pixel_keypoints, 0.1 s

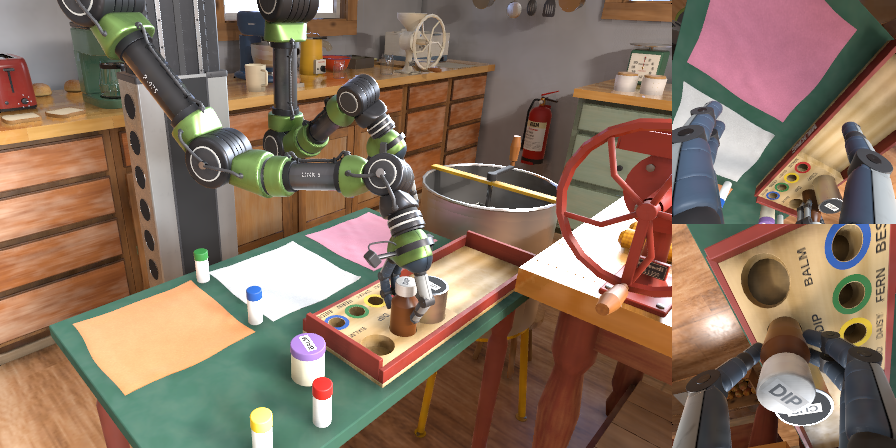R 123 148 898, -2 91 41, -51 -36 78, 40, tips 0 -29 145, 12 28 146, -12 28 146. L 112 -71 1185, -2 91 41, 96 14 -26, 126, tips 0 75 145, 12 -74 147, -12 -74 147. Base. Camera 582, 2 -91 -41

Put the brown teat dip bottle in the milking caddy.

R572533500579636498556609502t500499500i500501500m500501500 L549380500 B500500500
